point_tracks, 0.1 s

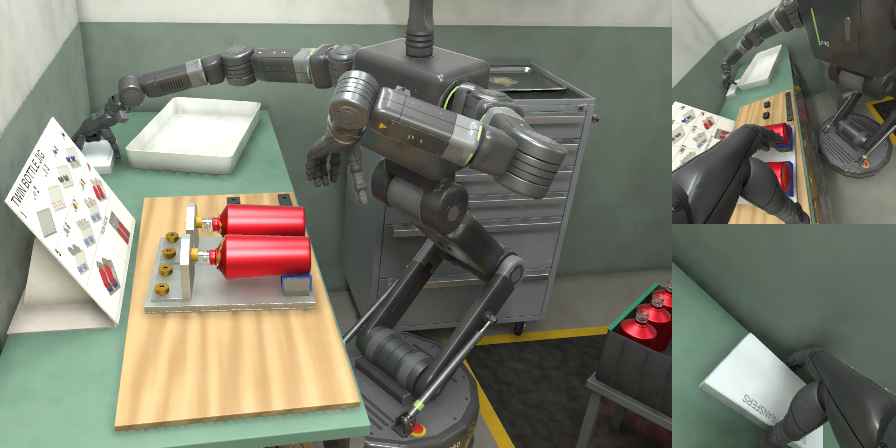R -678 -197 1915, -12 80 59, -98 1 -21, 96, tips 15 -9 124, 24 103 125, 6 104 125, -10 41 64, -22 39 58. L 18 -68 1244, 15 87 47, 49 35 -80, 96, tips 15 12 123, 21 -106 124, 4 -106 125, -13 -107 122, -28 -104 102. Base. Camera 762, 5 -89 -46
0: (92.2, 115.9, 1.843)
1: (117.7, 153.7, 1.927)
2: (74.8, 153.4, 1.903)
3: (0.015, -0.009, 0.124)
4: (0.024, 0.103, 0.125)
5: (0.006, 0.104, 0.125)
6: (-0.010, 0.041, 0.064)
7: (-0.022, 0.039, 0.058)
10: (335.5, 125.3, 1.187)
11: (361.5, 196.2, 1.198)
12: (329.6, 177.0, 1.290)
13: (0.015, 0.012, 0.123)
14: (0.021, -0.106, 0.124)
15: (0.004, -0.106, 0.125)
16: (-0.013, -0.107, 0.122)
17: (-0.028, -0.104, 0.102)
base: (0.000, 0.000, 0.000)

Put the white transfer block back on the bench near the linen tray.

0: (92.0, 115.1, 1.843)
1: (117.5, 152.9, 1.926)
2: (74.6, 152.6, 1.902)
4: (0.023, 0.103, 0.125)
6: (-0.010, 0.041, 0.065)
7: (-0.021, 0.039, 0.059)
10: (335.6, 125.2, 1.187)
11: (361.5, 196.2, 1.198)
12: (329.7, 176.9, 1.290)
13: (0.015, 0.013, 0.123)
15: (0.004, -0.107, 0.125)
16: (-0.013, -0.106, 0.122)
